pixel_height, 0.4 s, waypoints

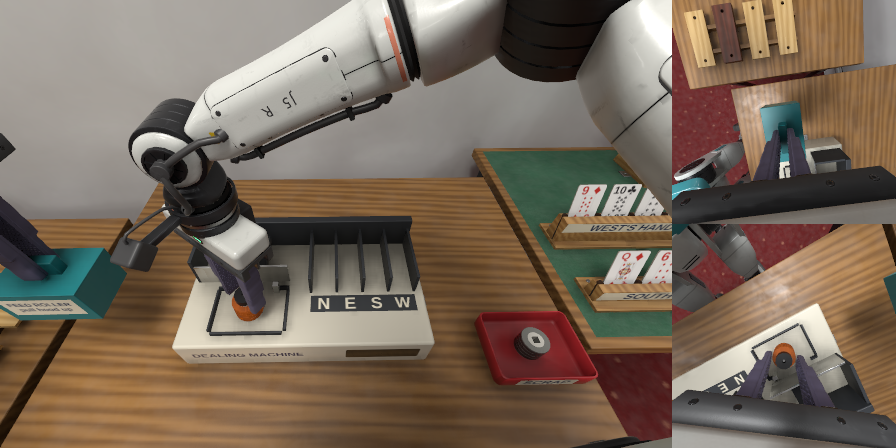R -139 407 236, 0 100 0, -82 0 58, 44. L -365 302 217, 0 100 0, -2 0 100, 13. Base. Head -11 47. Camera 529, 0 73 68, 100 0 0

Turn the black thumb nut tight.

R251277169500500500500 L061260227500500500487 B500500500 E500500
